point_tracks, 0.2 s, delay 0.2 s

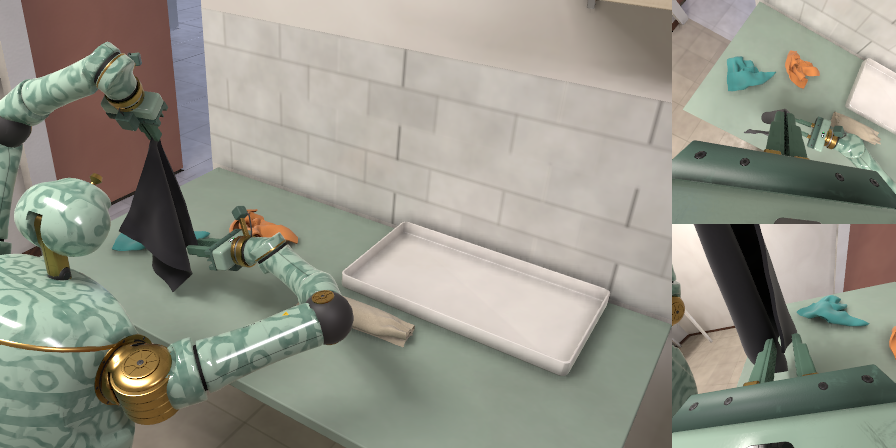R -311 51 1546, -85 -5 52, 49 -42 76, 24. L -374 -185 1409, 15 44 88, 95 18 -25, 3. Base. Camera 972, 2 -87 -50
0: (238.3, 249.3, 1.484)
1: (190.4, 250.1, 1.529)
2: (202.8, 241.4, 1.562)
10: (128.1, 97.5, 1.303)
11: (157.4, 133.6, 1.406)
12: (147.6, 132.0, 1.412)
base: (0.000, 0.000, 0.000)

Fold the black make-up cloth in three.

0: (238.4, 249.2, 1.483)
1: (191.4, 249.2, 1.531)
2: (202.1, 241.7, 1.560)
10: (128.1, 97.6, 1.302)
11: (157.6, 133.7, 1.405)
12: (147.5, 132.0, 1.411)
